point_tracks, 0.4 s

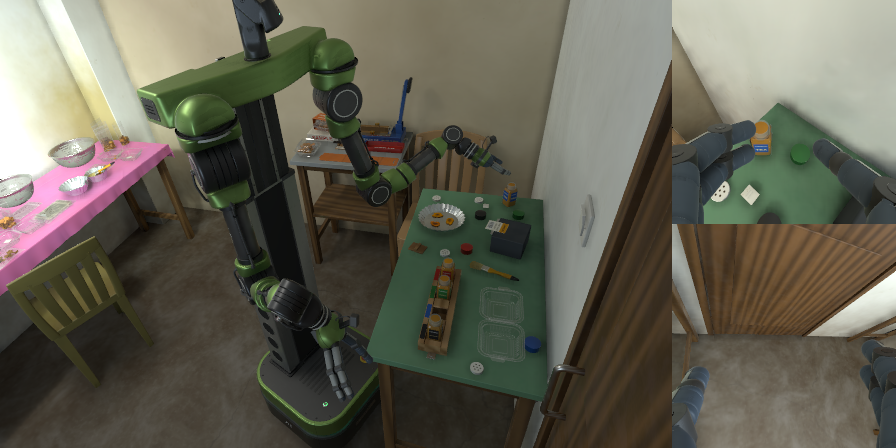R 47 337 955, 52 85 -2, -40 22 -89, 126, tips 0 -75 146, 12 74 147, -12 74 147. L 624 -210 1598, 83 29 47, 25 57 -79, 49, tips 0 34 145, 12 -32 147, -12 -32 147. Base. Camera 1091, -11 -79 -61
0: (328.3, 327.2, 0.958)
1: (366.9, 356.8, 1.020)
2: (343.7, 391.7, 0.890)
3: (0.000, -0.075, 0.146)
4: (0.012, 0.074, 0.147)
5: (-0.012, 0.074, 0.147)
10: (479.4, 155.6, 1.542)
11: (506.1, 171.5, 1.571)
12: (495.9, 163.0, 1.625)
13: (0.000, 0.034, 0.145)
14: (0.012, -0.032, 0.147)
15: (-0.012, -0.032, 0.147)
base: (0.000, 0.000, 0.000)

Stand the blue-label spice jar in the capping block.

0: (328.4, 327.0, 0.958)
1: (367.0, 356.7, 1.020)
2: (343.8, 391.5, 0.890)
10: (482.5, 167.7, 1.612)
11: (507.5, 181.5, 1.648)
12: (496.4, 173.4, 1.702)
14: (0.012, -0.032, 0.146)
